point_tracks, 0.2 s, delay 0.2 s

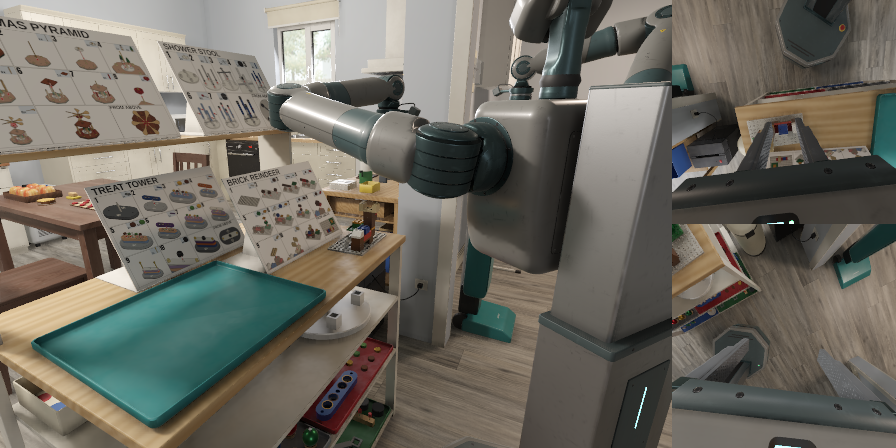R 584 -233 1244, 1 96 29, 91 -13 40, 128. L 155 -144 1165, 1 95 30, -47 27 -84, 42. Base. Camera 458, -1 -95 -30
0: (517.3, 114.2, 1.208)
1: (496.0, 153.5, 1.214)
2: (528.2, 150.8, 1.273)
10: (386.5, 136.5, 1.129)
11: (381.7, 178.0, 1.139)
12: (388.8, 174.7, 1.191)
base: (0.000, 0.000, 0.000)

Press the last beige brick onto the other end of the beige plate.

done
